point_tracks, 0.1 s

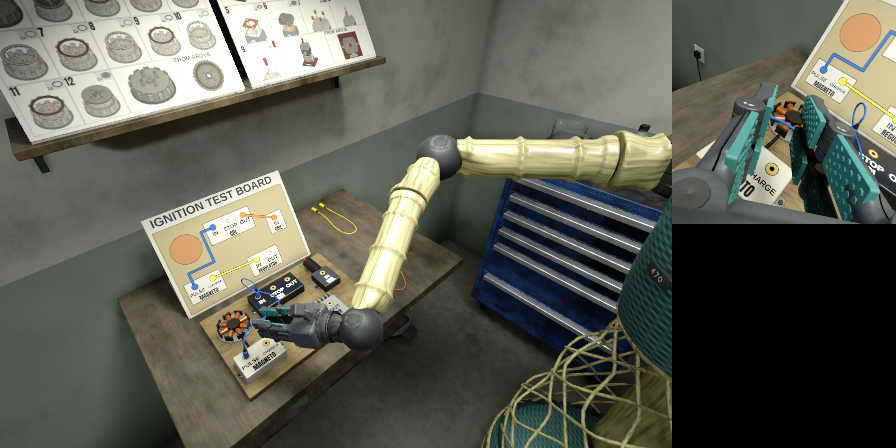R -155 221 782, -88 8 46, 34 -58 74, 23. Camera 803, -3 -79 -61
0: (311.6, 324.2, 0.726)
1: (261.4, 329.2, 0.766)
2: (270.8, 313.9, 0.798)

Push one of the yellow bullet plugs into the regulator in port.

0: (309.4, 284.3, 0.742)
1: (265.9, 298.7, 0.792)
2: (274.7, 285.0, 0.824)
